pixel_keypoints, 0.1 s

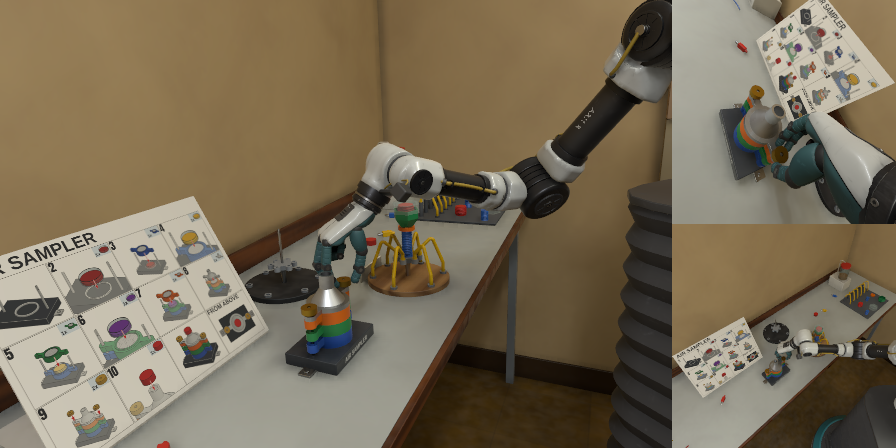R 15 100 914, 7 96 28, -97 14 -21, 24, tips 15 27 124, 25 65 126, 6 66 125, -10 41 66, -21 39 59. Base. Camera 461, -7 -96 -28

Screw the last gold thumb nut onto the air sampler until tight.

R502487500516577498497582500t500505500i499498500m500495500r500500500l500500500 B500500500
